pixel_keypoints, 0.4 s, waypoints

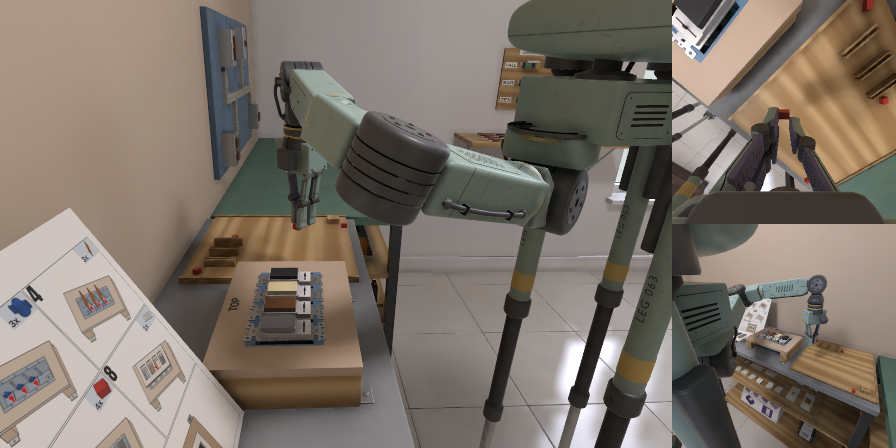R -67 -15 819, -3 93 38, -77 -26 58, 13. Base. Camera 405, 2 -93 -37

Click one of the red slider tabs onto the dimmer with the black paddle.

R472400341473511344471502355 B500500500
